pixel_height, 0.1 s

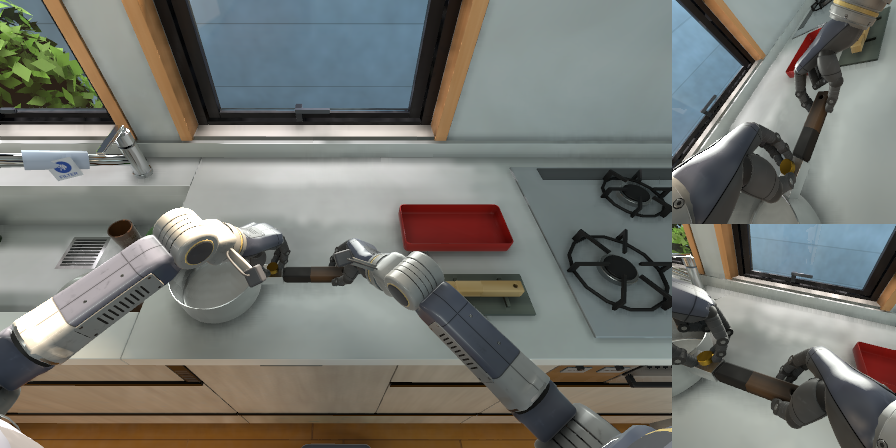R 2 608 369, -50 87 1, 1 -1 100, 22, tips 15 29 124, 24 66 125, 6 66 125, -10 43 56, -22 42 51. L -131 582 368, 0 100 1, -61 0 -79, 16, tips 15 -32 124, 24 -63 125, 5 -63 124, -10 -41 57, -22 -41 52. Base. Camera 671, 0 77 64, 100 0 0

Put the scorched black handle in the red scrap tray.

R336272063500500500485t503529489i498485495m499484493r500500500l500500500 L271266088500452500485t503482494i498509497m500508497r500500500l501500500 B500500500
